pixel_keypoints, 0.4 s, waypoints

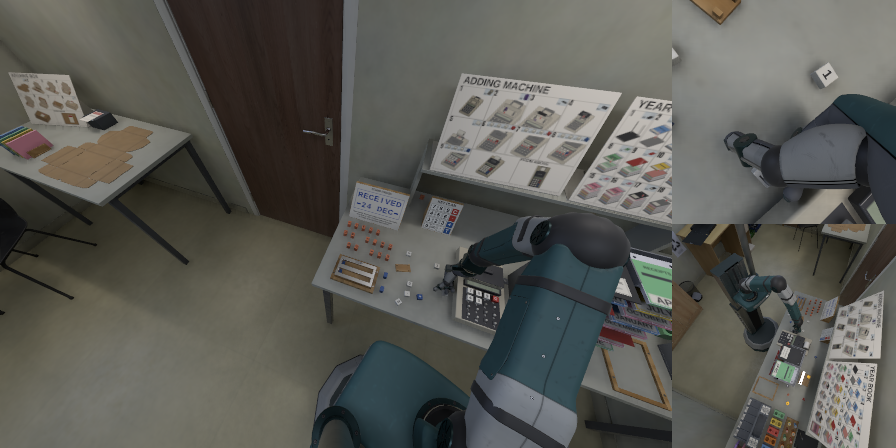R 422 255 843, -8 95 29, 11 -28 95, 0, tips 64 45 113, 20 46 121, 5 37 105. Base. Camera 851, 0 -59 -81

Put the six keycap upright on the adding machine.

R613554503607599504605595503t500500501i502510504m500500500 B499500500
